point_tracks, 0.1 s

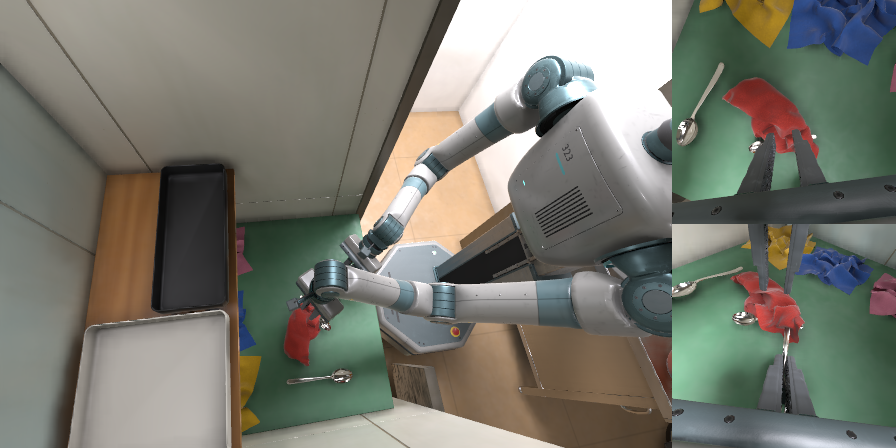R -14 188 1041, -63 66 41, -62 -74 24, 6. L -76 249 943, -24 49 83, -64 -73 25, 27. Base. Camera 1850, 12 -40 -91
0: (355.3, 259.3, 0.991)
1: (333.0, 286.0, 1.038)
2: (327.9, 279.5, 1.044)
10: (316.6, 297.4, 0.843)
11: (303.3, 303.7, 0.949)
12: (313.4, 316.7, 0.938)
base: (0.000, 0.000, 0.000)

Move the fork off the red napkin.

0: (355.8, 258.7, 0.990)
1: (332.9, 284.8, 1.037)
2: (329.0, 279.8, 1.042)
10: (317.3, 296.0, 0.845)
11: (304.0, 302.1, 0.951)
12: (314.1, 315.1, 0.940)
